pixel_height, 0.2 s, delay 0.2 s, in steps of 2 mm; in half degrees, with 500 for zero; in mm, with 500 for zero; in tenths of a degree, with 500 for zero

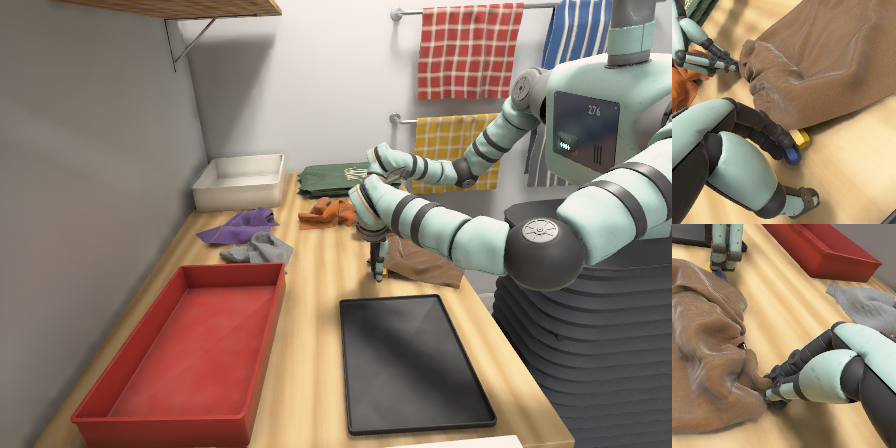R 78 458 910, 22 93 -28, -80 1 -60, 0, tips 13 39 105, 20 47 107, 5 36 103. L 68 447 702, -1 99 -17, -5 -17 -98, 40, tips 13 -13 104, 18 -68 105, 3 -65 105. Base. Camera 1258, -2 43 90, 100 5 0

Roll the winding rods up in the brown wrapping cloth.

R373229401500500500500t504533482i493471485m499495497 L377273403499500500499t500500500i499502500m500500501 B500500500
